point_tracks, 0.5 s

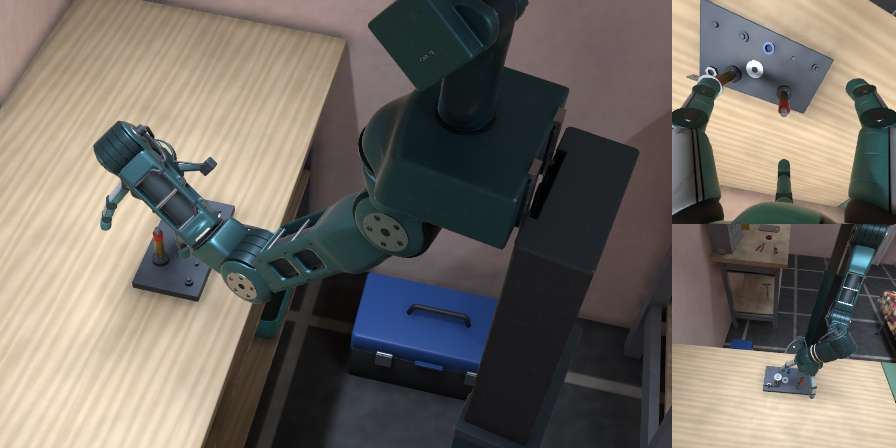R -301 -8 1722, -6 66 75, -37 69 -63, 148, tips 0 -86 152, 73 42 152, -72 42 153. Base. Camera 1432, 5 -66 -75
0: (150.2, 168.8, 1.632)
1: (179.0, 185.3, 1.775)
2: (131.1, 253.6, 1.670)
3: (0.000, -0.086, 0.152)
4: (0.073, 0.042, 0.152)
5: (-0.072, 0.042, 0.153)
base: (0.000, 0.000, 0.000)

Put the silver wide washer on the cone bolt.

0: (157.0, 168.8, 1.647)
1: (182.8, 191.0, 1.781)
2: (140.7, 246.4, 1.695)
3: (0.000, -0.068, 0.152)
4: (0.058, 0.033, 0.153)
5: (-0.058, 0.033, 0.153)
